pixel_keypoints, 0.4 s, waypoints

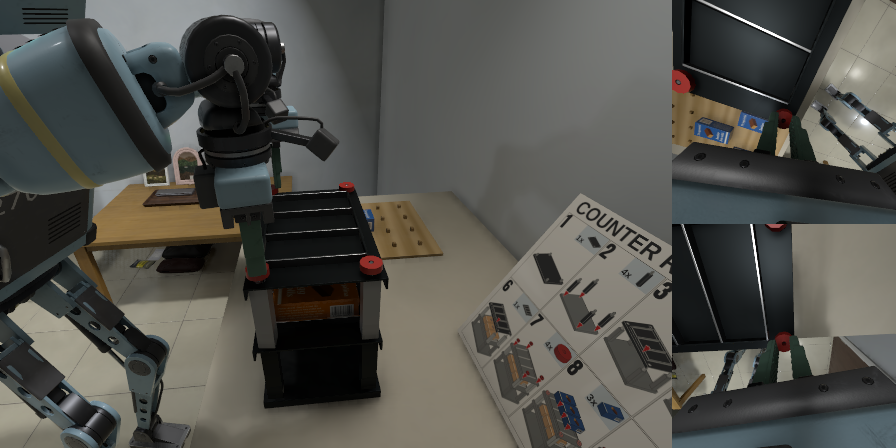R -93 40 412, 2 87 49, 26 47 -84, 17. L -117 -75 624, 2 88 48, -97 14 -20, 17. Base. Camera 1307, -2 -88 -48

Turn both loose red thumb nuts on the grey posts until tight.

R404406505410546490431562518 L425337505424439519443441493 B500500500
